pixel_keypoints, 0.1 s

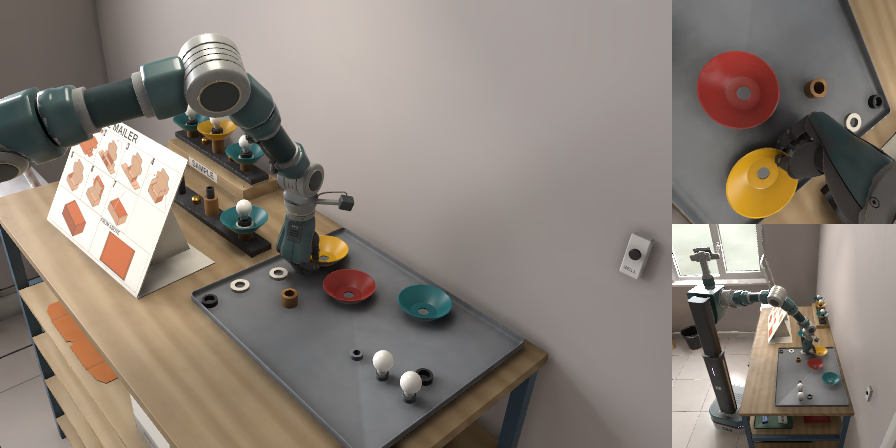R -48 80 1333, 24 40 88, -38 88 -29, 0, tips 15 41 124, 24 53 125, 6 53 125, -10 40 65, -22 39 58. Base. Camera 787, 3 -86 -52

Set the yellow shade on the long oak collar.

R461518498479543498475555498t510550459i492471482m498474481r500500497l501501497 B500500500
